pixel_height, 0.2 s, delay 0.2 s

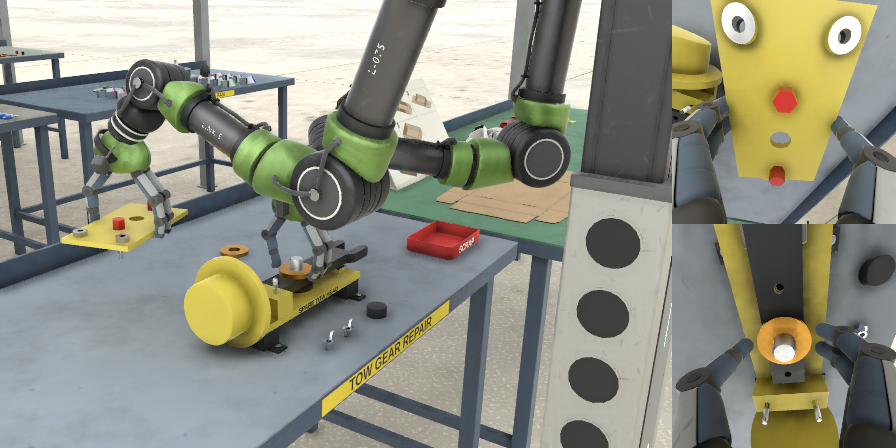R -61 482 1199, 0 100 0, 83 0 -55, 68, tips 0 -43 145, 12 42 146, -12 42 146. L -331 387 1135, 0 100 0, -97 0 26, 104, tips 0 59 145, 12 -62 147, -12 -62 147. Base. Camera 565, 1 32 95, 100 -2 0

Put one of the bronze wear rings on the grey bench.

R296265081500500500491t500505500i500495500m500495500 L126218182500500500486t500443489i500548496m500549496 B500500500
